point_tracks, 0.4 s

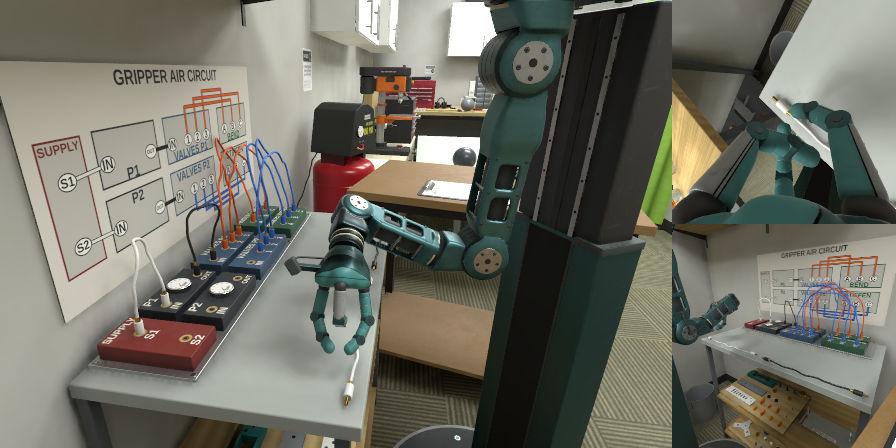R 5 197 645, -7 98 -19, 11 19 97, 27, tips 0 30 106, 15 9 153, -16 9 152. Base. Camera 1350, 0 -93 -36
0: (343.0, 270.0, 0.667)
1: (336.4, 345.6, 0.622)
2: (339.4, 342.7, 0.668)
3: (0.000, 0.030, 0.106)
4: (0.015, 0.009, 0.153)
5: (-0.016, 0.009, 0.152)
base: (0.000, 0.000, 0.000)

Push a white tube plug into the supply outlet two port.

0: (352.2, 283.0, 0.675)
1: (346.5, 358.2, 0.623)
2: (351.1, 356.3, 0.668)
3: (0.000, 0.029, 0.107)
